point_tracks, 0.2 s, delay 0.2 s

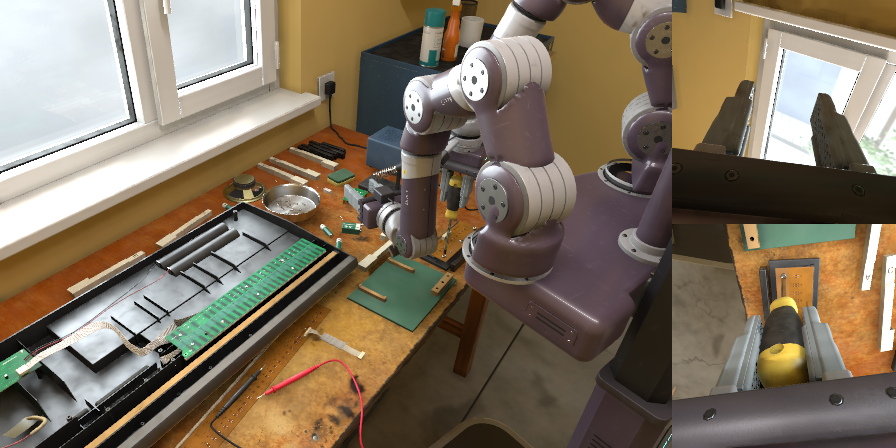R 254 -57 1171, -3 82 57, -85 -32 42, 33. L 55 -76 1202, -44 -48 76, -90 23 -37, 50. Base. Camera 1553, 4 -82 -57
0: (462.8, 146.0, 1.102)
1: (465.1, 200.2, 1.160)
2: (442.1, 192.8, 1.182)
10: (387.9, 213.9, 1.110)
11: (345.8, 191.8, 1.188)
12: (374.0, 185.3, 1.215)
base: (0.000, 0.000, 0.000)

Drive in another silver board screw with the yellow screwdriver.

0: (463.4, 146.0, 1.102)
1: (457.9, 195.9, 1.173)
2: (449.8, 197.4, 1.167)
10: (387.9, 213.9, 1.110)
11: (345.8, 191.8, 1.189)
12: (373.9, 185.4, 1.215)
